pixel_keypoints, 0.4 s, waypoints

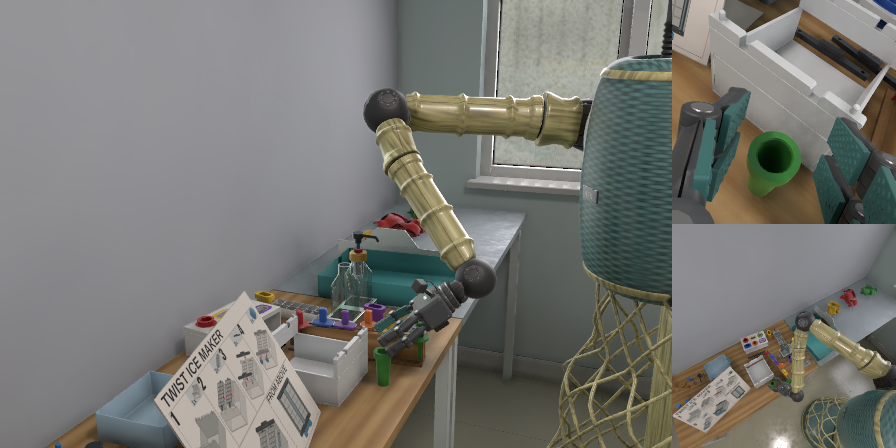R 114 248 1452, -81 57 12, -5 -27 96, 58. Camera 1545, -1 -96 -27

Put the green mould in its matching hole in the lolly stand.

R590630502548687502543663502
